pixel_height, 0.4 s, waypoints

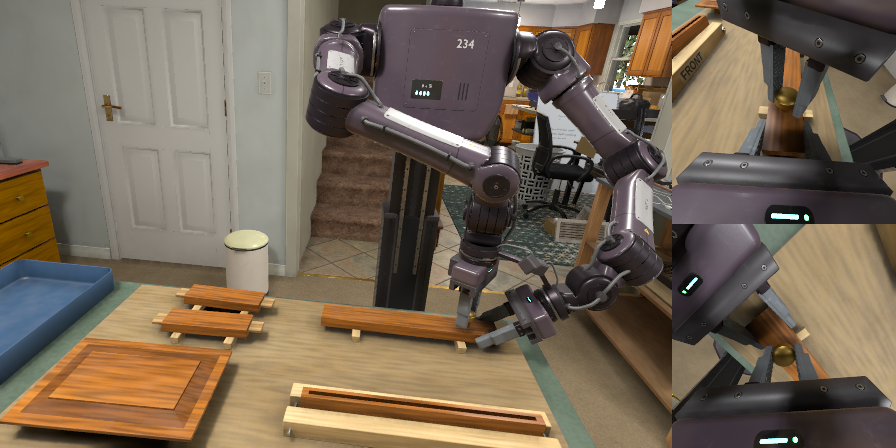R 269 429 654, 0 100 0, -63 0 -77, 29. L 299 460 650, -82 57 9, 12 0 99, 49. Base. Camera 495, 2 36 93, 100 -5 0

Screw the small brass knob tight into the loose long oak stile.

R466317064499602500471 L479331034500500500490 B500500500
